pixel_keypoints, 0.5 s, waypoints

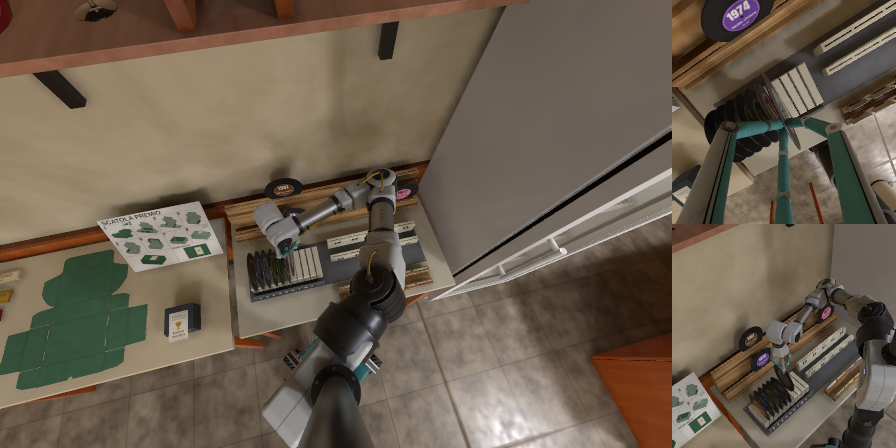R -191 104 1073, 4 42 91, 68 65 -33, 0, tips 0 -5 198, 5 4 200, -4 1 199. Base. Head -49 64. Camera 1270, 0 -43 -90

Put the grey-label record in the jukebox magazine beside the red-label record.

R446524514449535516455545509t500516493i475485487m522488488 B500500500 E501500
